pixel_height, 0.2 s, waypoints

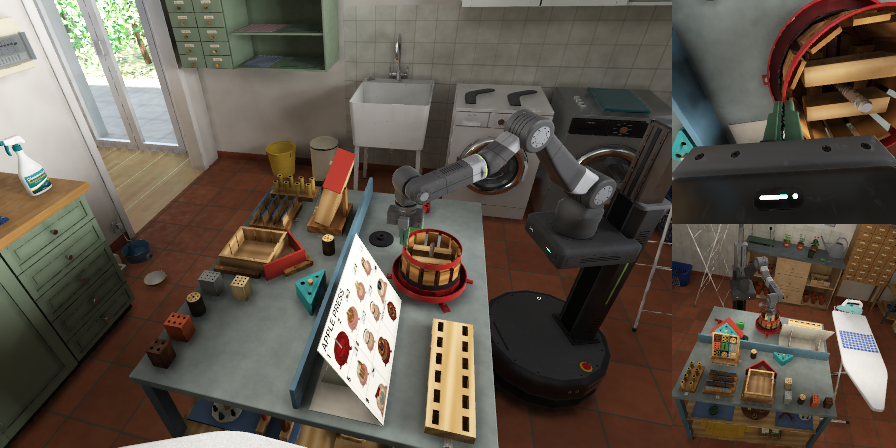R 192 810 1003, 1 100 -2, 95 -1 -30, 2. Base. Camera 979, -2 59 81, 100 4 0

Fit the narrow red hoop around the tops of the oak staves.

R403239170500500499512 B500500500
